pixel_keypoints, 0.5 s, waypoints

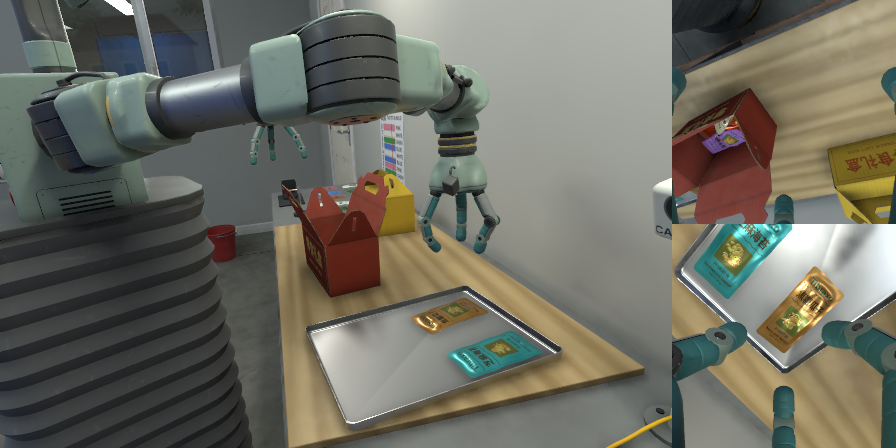R 213 29 629, 10 96 26, -59 -15 80, 62, tips 0 -39 147, 34 20 147, -34 19 147. L -171 -195 1049, 11 97 23, -31 -18 93, 142, tips 0 82 147, 71 -41 147, -71 -41 147. Base. Camera 426, -9 -95 -31

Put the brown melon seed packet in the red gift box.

R621522559636631542609601562t500500500i500500500m500500500 L434335500436398500445399500 B500500500
